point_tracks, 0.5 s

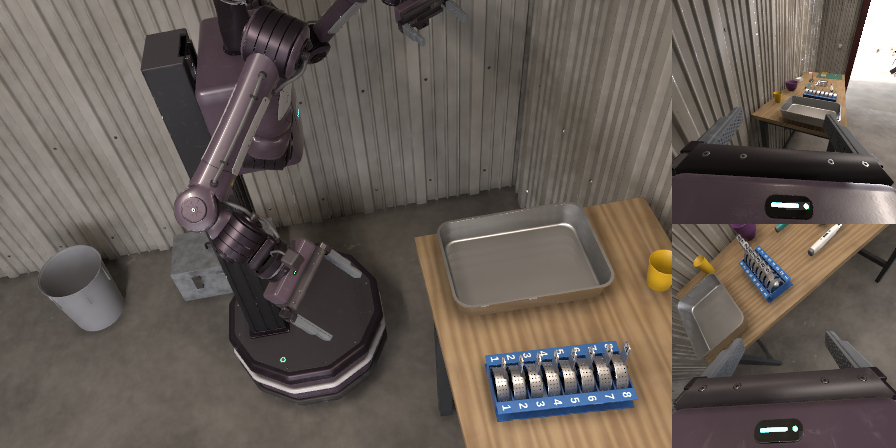R 5 134 1074, 76 54 37, -42 83 -35, 110. L 249 -460 1486, 50 66 -57, -85 51 -16, 110. Camera 1140, -14 -65 -75
0: (282.1, 265.4, 1.029)
1: (353.6, 268.9, 1.096)
2: (321.4, 336.2, 1.051)
10: (412.2, 3.8, 1.554)
11: (418.2, 40.1, 1.475)
12: (463.7, 14.8, 1.496)

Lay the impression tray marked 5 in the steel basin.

0: (295.9, 273.1, 1.028)
1: (361.9, 284.1, 1.090)
2: (342.8, 331.5, 1.054)
10: (412.2, 3.8, 1.554)
11: (418.2, 40.0, 1.476)
12: (463.7, 14.8, 1.497)
